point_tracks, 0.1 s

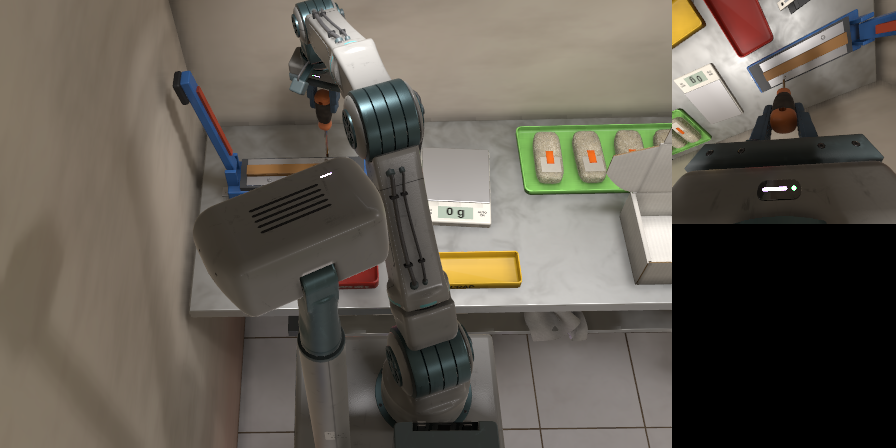R -23 -234 1580, 4 51 86, -94 -26 20, 31. Base. Camera 2315, -3 -54 -84
0: (319.4, 60.2, 1.477)
1: (335.6, 105.3, 1.575)
2: (310.9, 99.1, 1.585)
base: (0.000, 0.000, 0.000)

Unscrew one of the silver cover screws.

0: (319.0, 59.9, 1.477)
1: (330.3, 108.5, 1.571)
2: (316.3, 96.5, 1.589)
